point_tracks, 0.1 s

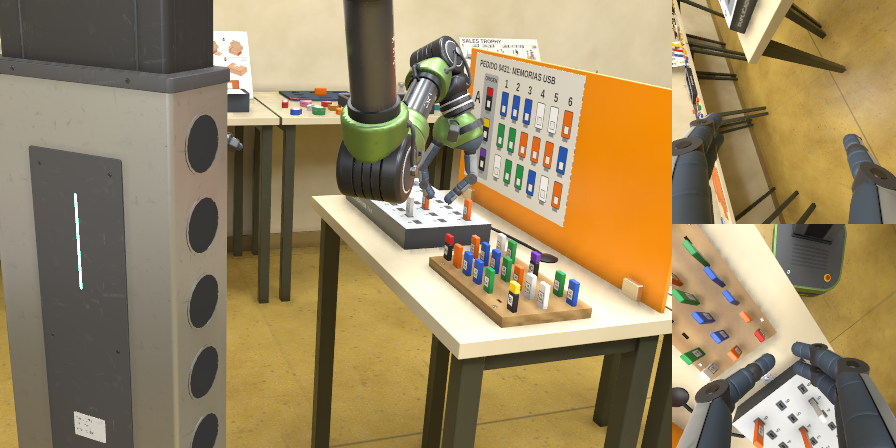R 191 -57 1365, -25 95 20, -95 -28 13, 18, tips 0 -18 146, 12 17 146, -12 17 146. L -240 -104 1546, 24 46 86, -29 87 -39, 126, tips 0 75 145, 12 -74 147, -12 -74 147. Base. Camera 1263, 5 -95 -31
0: (458.1, 128.1, 1.341)
1: (449.3, 194.6, 1.363)
2: (429.3, 188.9, 1.367)
3: (0.000, -0.018, 0.146)
4: (0.012, 0.017, 0.146)
5: (-0.012, 0.017, 0.146)
10: (196.7, 140.7, 1.444)
11: (206.9, 203.2, 1.518)
12: (231.7, 143.5, 1.575)
13: (0.000, 0.075, 0.145)
14: (0.012, -0.074, 0.147)
15: (-0.012, -0.074, 0.147)
base: (0.000, 0.000, 0.000)

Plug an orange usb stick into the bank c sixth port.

0: (450.1, 134.0, 1.360)
1: (459.0, 199.0, 1.342)
2: (438.3, 197.8, 1.340)
3: (0.000, -0.018, 0.145)
4: (0.012, 0.016, 0.146)
10: (196.7, 140.7, 1.444)
11: (207.0, 203.2, 1.518)
12: (231.8, 143.5, 1.575)
